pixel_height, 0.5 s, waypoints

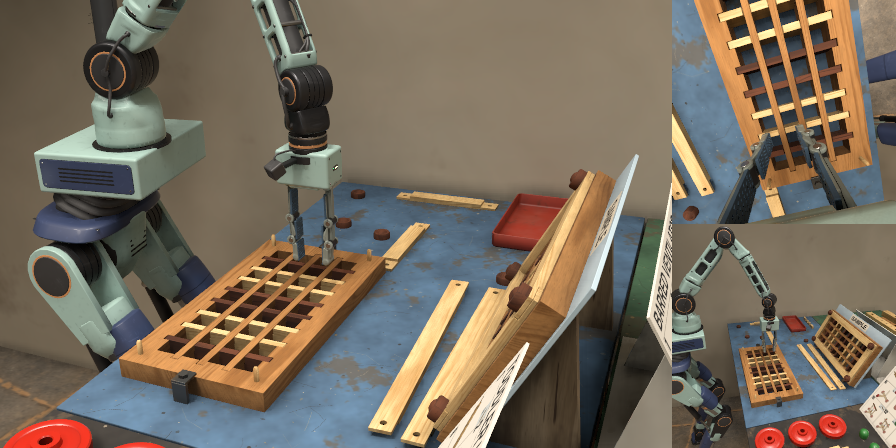R -59 567 1258, 0 100 0, -91 0 41, 42. Base. Camera 658, -1 38 92, 100 3 0

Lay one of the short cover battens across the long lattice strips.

R384216090500500500500
